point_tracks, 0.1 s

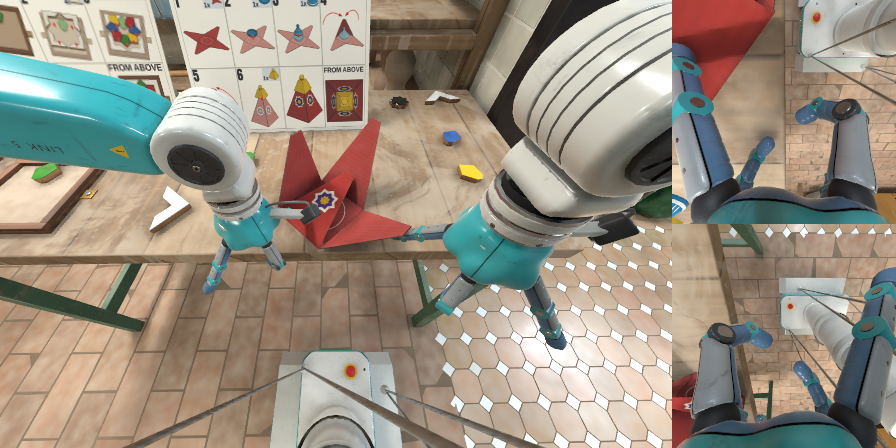R 151 72 277, 5 61 79, -70 59 -40, 36, tips 0 -25 111, 96 0 109, 0 25 111, -95 0 110. L -123 47 379, -2 58 82, 71 59 -39, 36, tips 0 25 111, 97 0 108, 0 -24 111, -94 0 111. Base. Head 0 55. Camera 1161, 0 -57 -82
0: (513.2, 221.2, 0.182)
1: (467.9, 266.0, 0.288)
2: (446.1, 297.4, 0.266)
3: (0.000, -0.025, 0.111)
4: (0.096, 0.000, 0.109)
5: (0.000, 0.025, 0.111)
6: (-0.095, 0.000, 0.110)
10: (239.4, 205.5, 0.281)
11: (272.3, 261.6, 0.368)
12: (253.1, 240.7, 0.390)
13: (0.000, 0.025, 0.111)
14: (0.097, 0.000, 0.108)
15: (0.000, -0.024, 0.111)
16: (-0.094, 0.000, 0.111)
base: (0.000, 0.000, 0.000)
head: (-0.001, 0.959)

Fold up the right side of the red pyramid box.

0: (512.3, 220.6, 0.183)
1: (467.5, 265.5, 0.289)
2: (445.6, 297.0, 0.266)
6: (-0.097, 0.000, 0.108)
10: (239.0, 204.8, 0.282)
11: (267.3, 264.4, 0.365)
12: (248.3, 243.3, 0.386)
13: (0.000, 0.024, 0.111)
14: (0.058, 0.000, 0.128)
16: (-0.096, 0.000, 0.108)
head: (-0.003, 0.959)
